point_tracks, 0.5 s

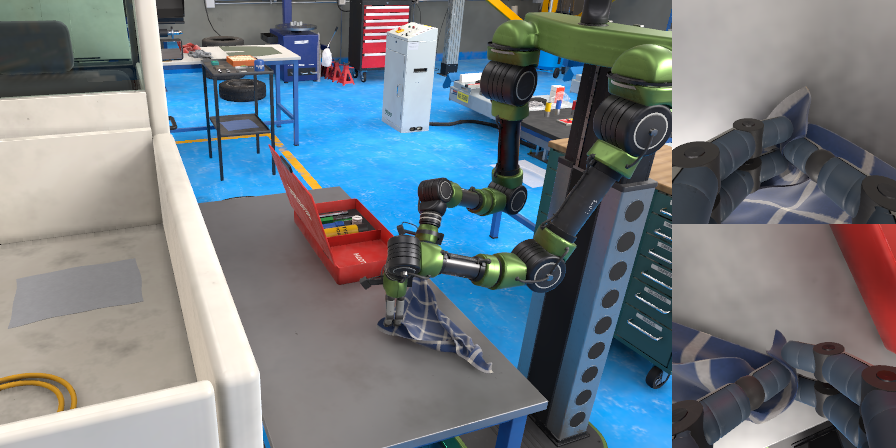R 223 135 1627, -24 88 42, 3 -42 91, 0, tips 0 -5 141, 12 7 145, -12 7 144. L 137 239 1421, -4 90 44, -7 -44 90, 0, tips 0 8 145, 12 -3 146, -12 -3 146. Base. Camera 1703, 2 -90 -44
0: (425.8, 233.7, 1.578)
1: (413.4, 272.1, 1.618)
2: (412.7, 268.7, 1.637)
3: (0.000, -0.005, 0.141)
4: (0.012, 0.007, 0.145)
5: (-0.012, 0.007, 0.144)
10: (394.0, 277.9, 1.368)
11: (389.4, 316.9, 1.430)
12: (390.6, 321.6, 1.412)
13: (0.000, 0.008, 0.145)
14: (0.012, -0.003, 0.146)
15: (-0.012, -0.003, 0.146)
base: (0.000, 0.000, 0.000)

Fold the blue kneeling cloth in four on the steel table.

0: (402.7, 210.5, 1.504)
1: (385.7, 250.9, 1.536)
2: (385.3, 248.0, 1.555)
3: (0.000, 0.011, 0.133)
4: (0.012, -0.008, 0.137)
5: (-0.012, -0.009, 0.136)
10: (387.3, 254.0, 1.288)
11: (373.3, 295.8, 1.346)
12: (375.5, 300.6, 1.329)
13: (0.000, -0.019, 0.129)
14: (0.012, 0.017, 0.134)
15: (-0.012, 0.017, 0.135)
